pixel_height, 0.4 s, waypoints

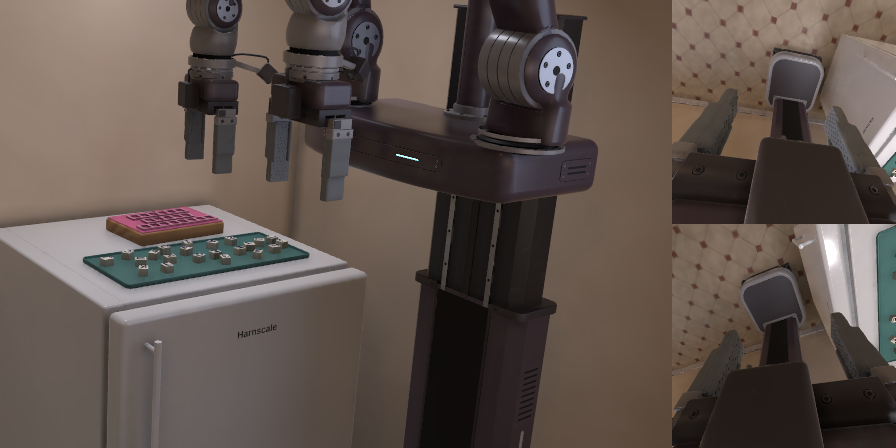R -172 275 1362, 0 100 0, -52 0 86, 94. L -19 234 1070, 0 100 0, -65 0 76, 94. Base. Camera 554, 2 26 97, 100 -8 0

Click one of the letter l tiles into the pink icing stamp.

R185140283501550501500 L302179320500500500500 B500500500
